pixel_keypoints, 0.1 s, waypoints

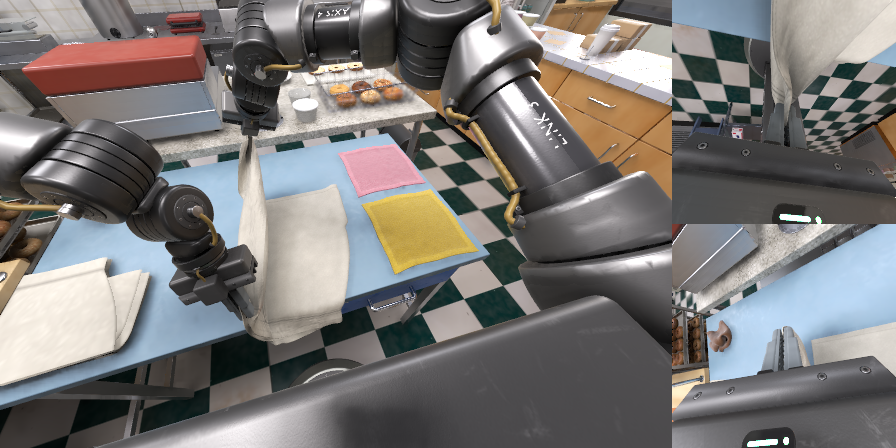R -227 -239 573, -44 4 90, 90 0 44, 3. L -164 156 404, 24 81 53, 95 -32 6, 3. Base. Head -14 52. Camera 1412, 0 -62 -78

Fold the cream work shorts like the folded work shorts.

R420327507414360513420362506 L378555503419623502409629503 B500500500 E503499
